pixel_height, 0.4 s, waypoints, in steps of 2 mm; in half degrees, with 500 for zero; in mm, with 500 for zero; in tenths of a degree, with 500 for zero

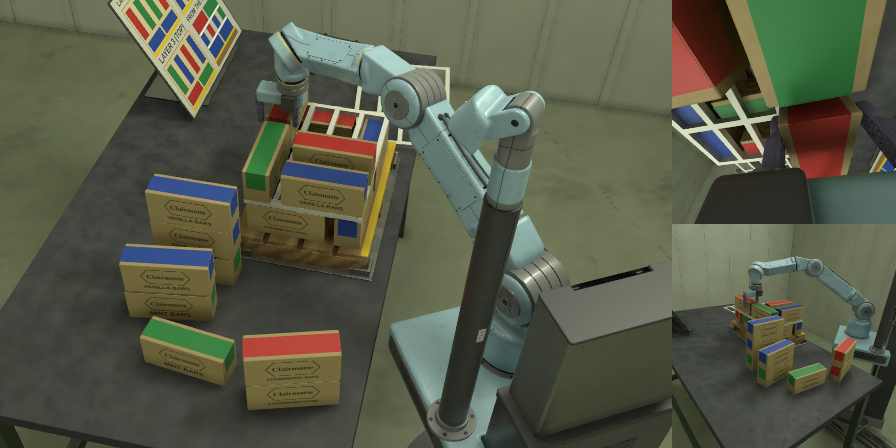R -66 1138 1456, 1 100 0, -98 1 21, 69. Base. Camera 2072, 2 71 70, 100 -3 0

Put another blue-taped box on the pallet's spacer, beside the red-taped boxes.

R293116472500500499503 B500500500
